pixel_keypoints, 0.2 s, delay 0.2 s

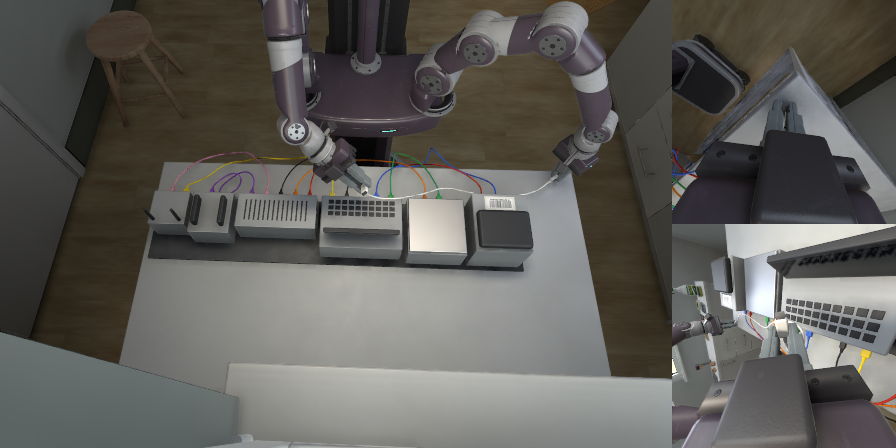R 65 -96 1101, 71 51 49, -71 48 52, 15. L 626 -140 1277, 2 41 91, 56 75 -35, 8. Base. Camera 1139, -2 -41 -91

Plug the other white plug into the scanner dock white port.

R501383512530426536522431527 L739377466721419470717410468 B500500500
